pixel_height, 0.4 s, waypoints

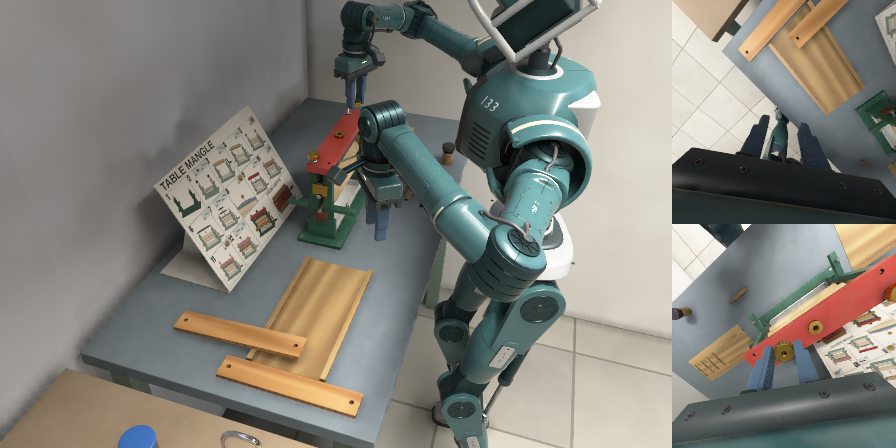R 49 641 1351, 0 100 -1, -66 -1 -75, 27. L 73 645 843, 0 100 0, -27 0 96, 40. Base. Camera 952, 0 61 80, 100 0 0

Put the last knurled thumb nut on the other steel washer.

R341089299501458500489 L375225306 B499500500
